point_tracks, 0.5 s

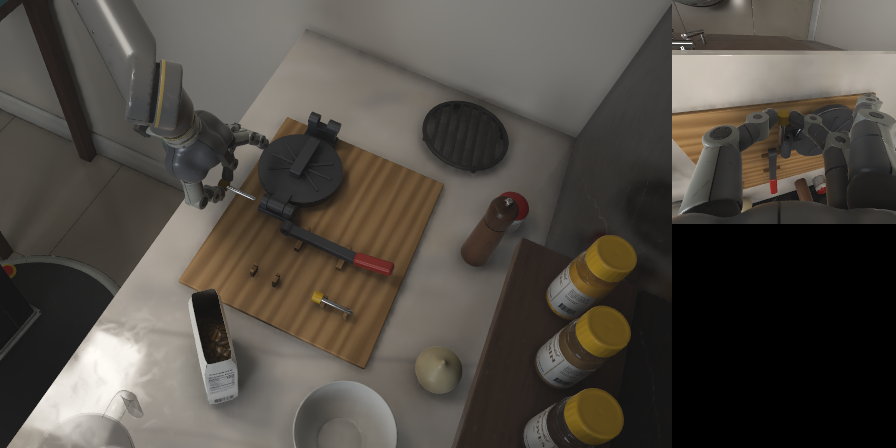R -197 -73 1072, 15 36 92, 42 -87 27, 11, tips 0 -19 175, 30 103 174, 0 15 177, -30 95 176. Camera 962, 12 -52 -85
0: (195.7, 147.9, 0.961)
1: (216.5, 188.3, 1.067)
2: (224.9, 173.0, 1.076)
3: (0.000, -0.019, 0.175)
4: (0.030, 0.103, 0.174)
5: (0.000, 0.015, 0.177)
6: (-0.030, 0.095, 0.176)

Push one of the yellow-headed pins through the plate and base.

0: (200.7, 148.2, 0.984)
1: (221.9, 184.6, 1.092)
2: (227.1, 174.9, 1.097)
3: (0.000, -0.002, 0.168)
4: (0.030, 0.108, 0.170)
5: (0.000, -0.009, 0.166)
6: (-0.030, 0.094, 0.176)
